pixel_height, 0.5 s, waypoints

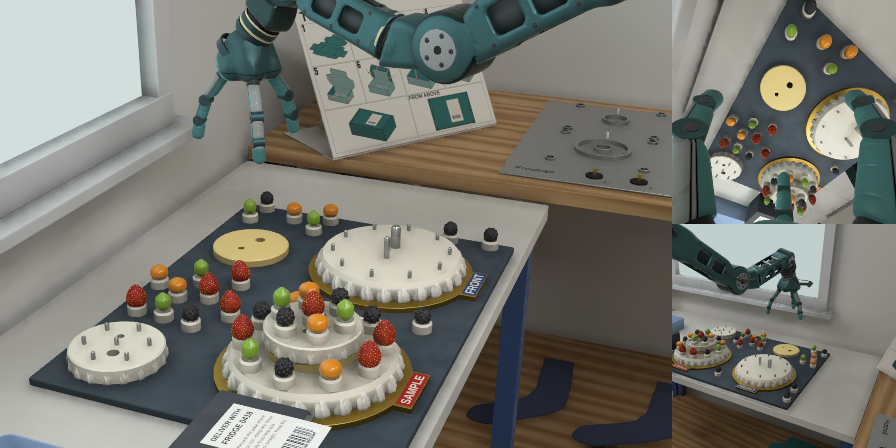R -124 475 1419, 0 100 0, 96 0 -29, 148, tips 0 -84 153, 73 42 153, -73 42 153. Base. Camera 684, 0 40 92, 100 -1 0

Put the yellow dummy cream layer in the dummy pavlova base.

R249152179500500500491t500506500i495498500m505498500
